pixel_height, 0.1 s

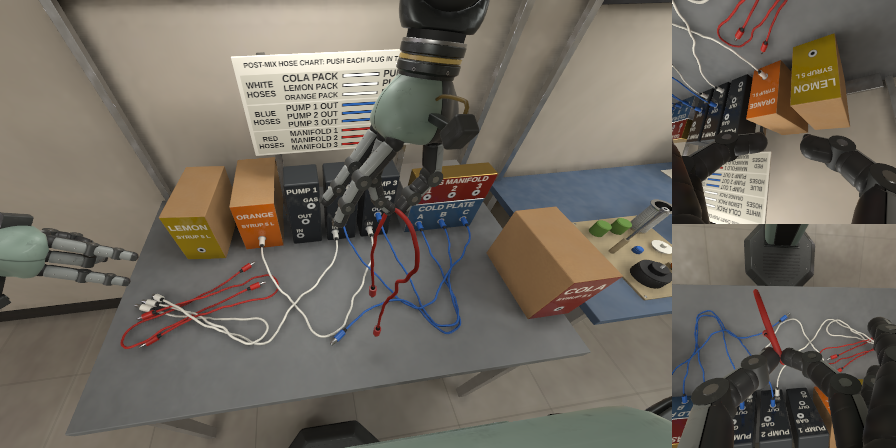R 75 245 255, -10 97 -23, -97 -15 -21, 0, tips 0 -13 146, 23 77 145, 0 5 146, -23 83 143. L -441 407 306, 32 74 59, -88 0 47, 25, tips 0 22 129, 23 -101 130, 0 -21 130, -23 -101 131. Base. Camera 740, 0 74 67, 100 0 0

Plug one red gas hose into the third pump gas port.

R393202496500500500500t500538474i500500500m500454459r500504497 L096246333500500500499t500500500i500499499m500500500r500497497 B500447499
